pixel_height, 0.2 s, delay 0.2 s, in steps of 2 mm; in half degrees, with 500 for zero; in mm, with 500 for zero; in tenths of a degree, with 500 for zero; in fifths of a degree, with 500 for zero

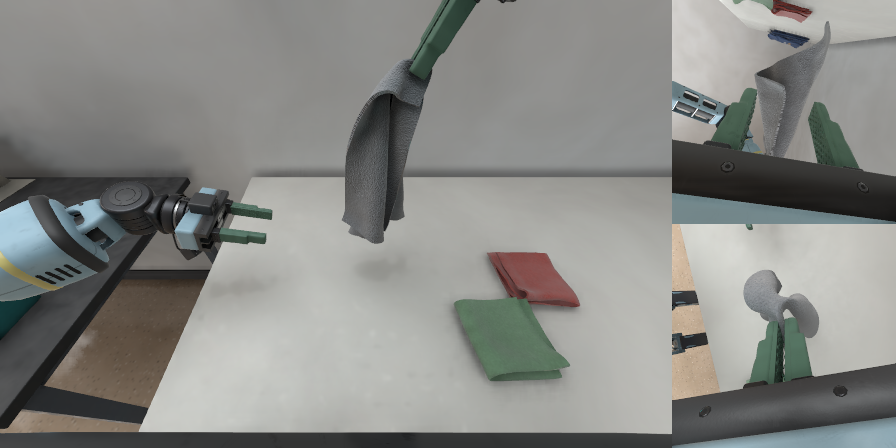R 100 61 322, -43 90 -1, -1 0 100, 4. L -135 305 294, 98 21 1, -1 -1 100, 50. Base. Head 0 46. Camera 1319, 0 72 70, 100 0 0

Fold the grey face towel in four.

R420061629500500500499 L262224507500500500500 B500500500 E500500
